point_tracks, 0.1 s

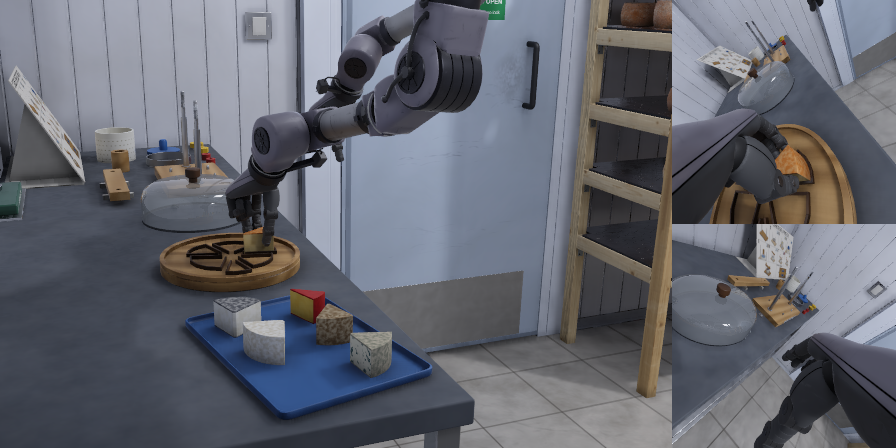R -26 -151 1608, 0 96 29, -56 -24 79, 96, tips 15 -12 123, 26 105 124, 5 106 125, -16 106 122, -40 102 103. L -135 19 1379, 0 96 29, 54 25 -80, 26, tips 15 -26 125, 22 -69 126, 5 -64 125, -12 -43 56, -28 -41 51. Base. Camera 466, 0 -96 -29
0: (322.5, 92.5, 1.574)
1: (338.4, 155.1, 1.562)
2: (307.8, 146.0, 1.654)
3: (0.015, -0.012, 0.123)
4: (0.026, 0.105, 0.124)
5: (0.005, 0.106, 0.125)
6: (-0.016, 0.106, 0.122)
7: (-0.040, 0.102, 0.103)
10: (257.9, 168.3, 1.344)
11: (265.7, 237.2, 1.361)
12: (253.8, 230.6, 1.397)
13: (0.015, -0.026, 0.125)
14: (0.022, -0.069, 0.126)
15: (0.005, -0.064, 0.125)
16: (-0.012, -0.043, 0.056)
17: (-0.028, -0.041, 0.051)
base: (0.000, 0.000, 0.000)

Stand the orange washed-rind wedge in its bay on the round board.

10: (257.8, 168.9, 1.344)
11: (265.5, 237.7, 1.361)
12: (253.9, 231.1, 1.397)
13: (0.014, -0.026, 0.125)
14: (0.022, -0.071, 0.126)
15: (0.005, -0.065, 0.125)
17: (-0.028, -0.041, 0.050)
